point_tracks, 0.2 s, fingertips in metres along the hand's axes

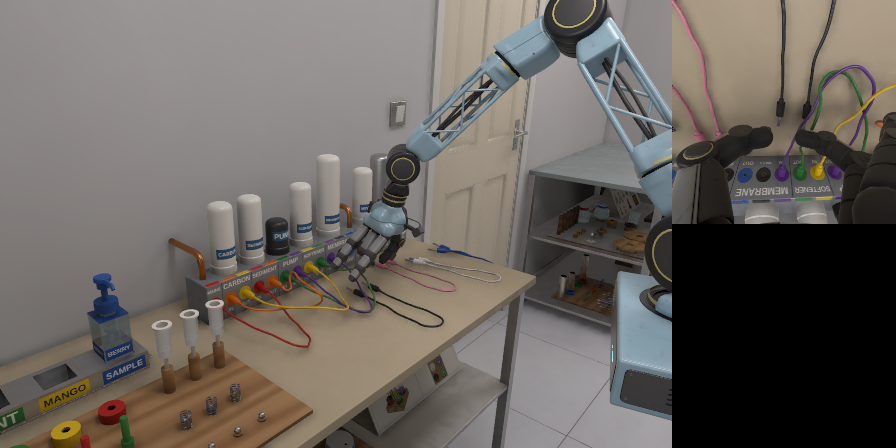R 105 103 1336, -20 89 42, -70 17 -69, 26, tips 0 -26 158, 30 125 157, 0 24 160, -30 124 157. Base. Camera 1415, 0 -95 -33
0: (386.4, 221.5, 1.286)
1: (381.1, 260.5, 1.352)
2: (369.7, 264.5, 1.320)
3 thumb: (0.000, -0.026, 0.158)
4 index: (0.030, 0.125, 0.157)
5 middle: (0.000, 0.024, 0.160)
6 ring: (-0.030, 0.124, 0.157)
base: (0.000, 0.000, 0.000)

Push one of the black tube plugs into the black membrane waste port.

0: (387.9, 230.5, 1.304)
1: (381.6, 269.2, 1.368)
2: (370.3, 272.7, 1.336)
